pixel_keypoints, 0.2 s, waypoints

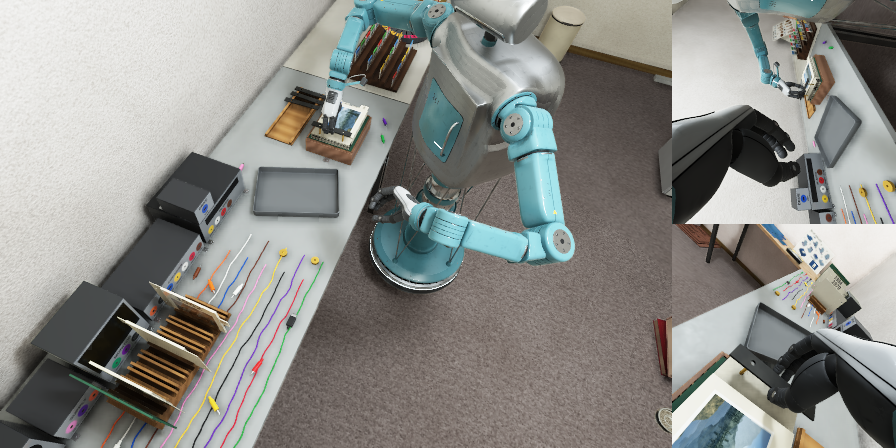R -15 -343 1402, -4 55 84, -38 76 -52, 18, tips 14 29 124, 24 62 125, 6 63 125. L 103 -31 1001, -72 28 64, 4 93 -36, 15, tips 15 -32 124, 23 -62 125, 7 -62 125. Base. Camera 1110, 5 -55 -83

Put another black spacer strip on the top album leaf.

R496317504496354501494360506t501509498i499495499m500497499 L579458500540488501539473499t500500500i500500500m500500500 B500500500
